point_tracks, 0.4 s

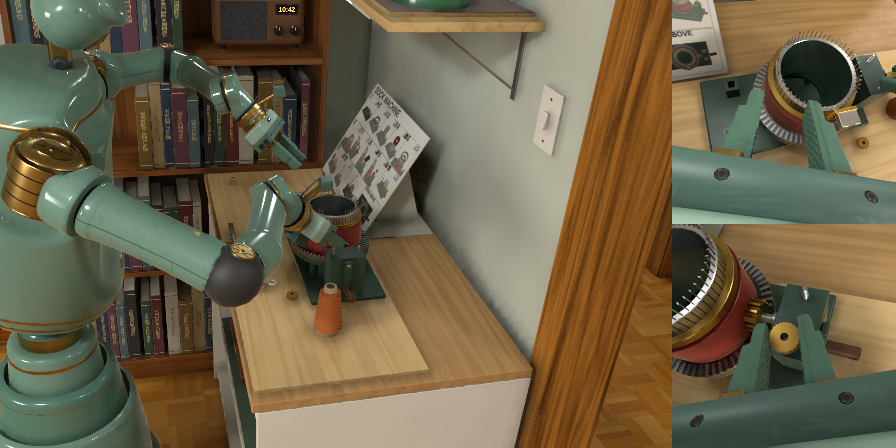R -4 32 1472, 54 37 76, 64 40 -66, 23. L -87 -142 1596, 71 67 22, -17 46 -87, 35. Base. Camera 882, 6 -88 -48
0: (299.2, 216.5, 1.382)
1: (326.3, 234.3, 1.487)
2: (339.9, 243.0, 1.458)
10: (256.2, 121.7, 1.570)
11: (293.1, 164.2, 1.572)
12: (298.5, 154.7, 1.620)
base: (0.000, 0.000, 0.000)

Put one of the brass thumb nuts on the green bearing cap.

0: (299.0, 216.8, 1.384)
1: (329.8, 237.1, 1.480)
2: (336.1, 241.1, 1.467)
10: (256.2, 121.6, 1.570)
11: (293.1, 164.1, 1.572)
12: (298.5, 154.7, 1.620)
